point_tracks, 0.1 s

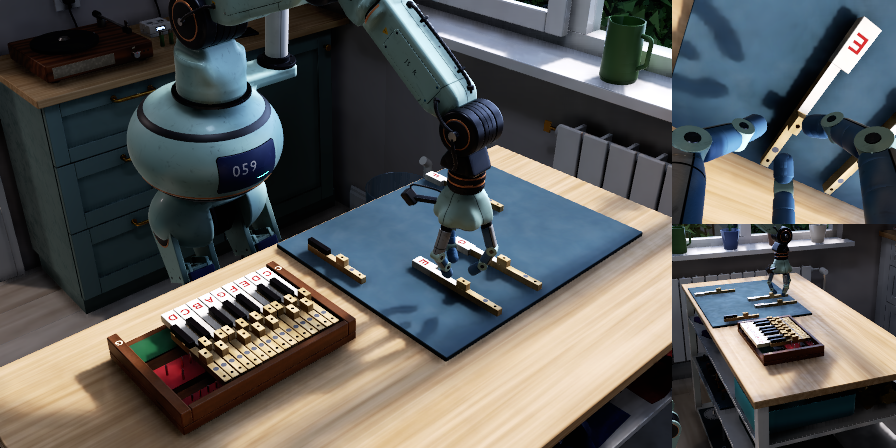R 205 68 1343, 0 85 52, 75 -35 57, 34, tips 0 -25 146, 22 13 146, -22 12 146. Base. Camera 837, -1 -85 -52
0: (463.0, 201.3, 1.280)
1: (446.2, 269.3, 1.328)
2: (467.6, 257.2, 1.358)
3: (0.000, -0.025, 0.146)
4: (0.022, 0.013, 0.146)
5: (-0.022, 0.012, 0.146)
base: (0.000, 0.000, 0.000)

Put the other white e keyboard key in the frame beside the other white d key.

0: (465.9, 208.0, 1.289)
1: (449.7, 275.4, 1.337)
2: (470.8, 263.1, 1.368)
